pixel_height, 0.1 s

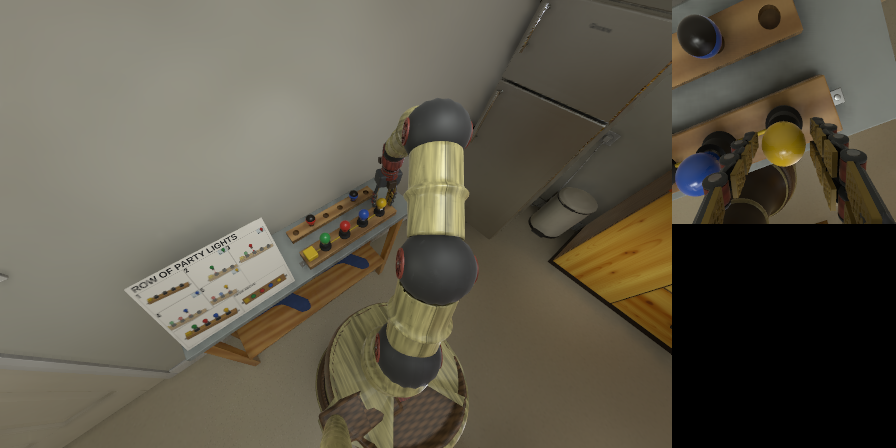R 199 815 672, -1 100 0, 96 1 28, 55. Camera 923, 0 83 56, 100 0 0

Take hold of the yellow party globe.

R381201108500467499500
